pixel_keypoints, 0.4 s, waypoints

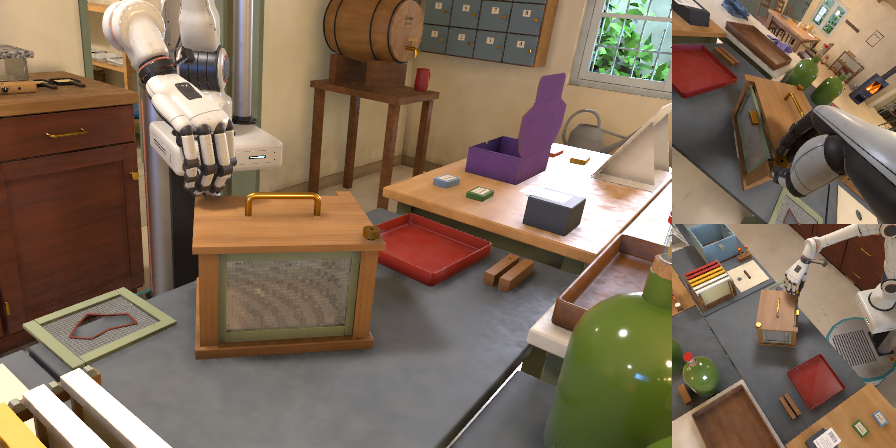R -242 -79 1024, -7 91 40, 86 26 -44, 19, tips 22 48 176, 30 89 178, 5 87 177, -18 83 173, -39 87 155. Base. Camera 1282, 8 -92 -38

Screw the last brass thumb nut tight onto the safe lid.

R369338501368432500372437499t502514496i500491497m500497499r500500500l500501500 B500500500
